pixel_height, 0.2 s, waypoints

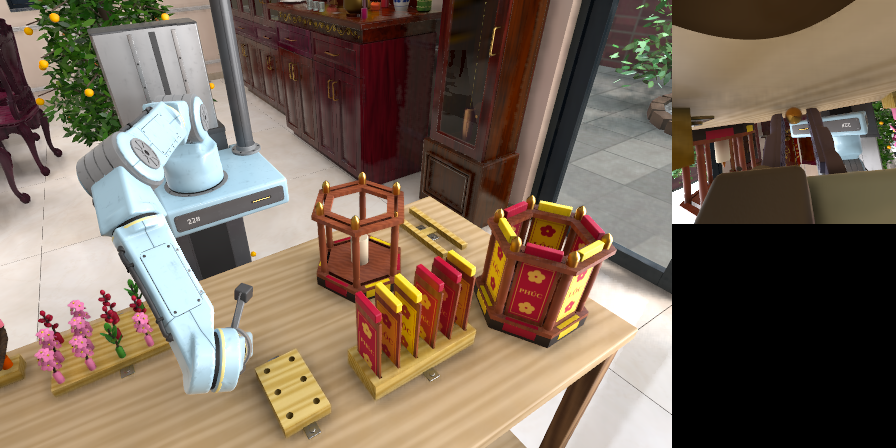R -194 598 498, -1 68 73, -100 0 -1, 23. Camera 615, -2 57 82, 100 4 0

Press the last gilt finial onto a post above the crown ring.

R243339017500500500500
